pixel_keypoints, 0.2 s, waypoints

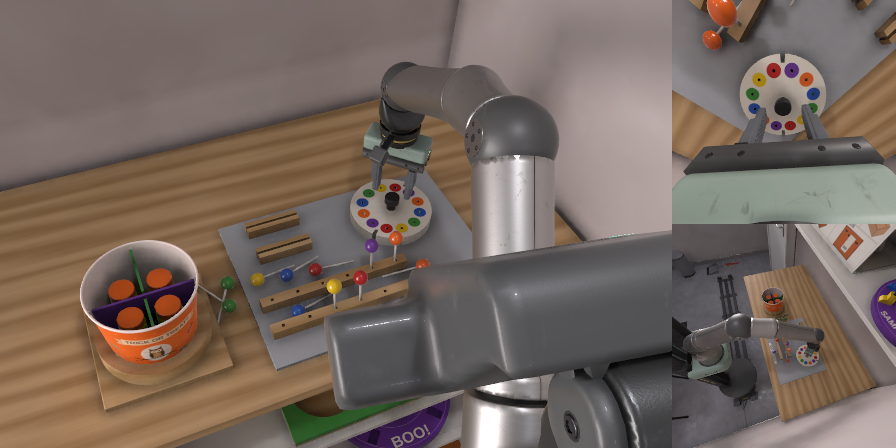R 104 -68 1230, -3 67 74, -93 -30 23, 50. Camera 944, 3 -67 -74

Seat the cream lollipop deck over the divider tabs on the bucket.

R561372503573454503537438503
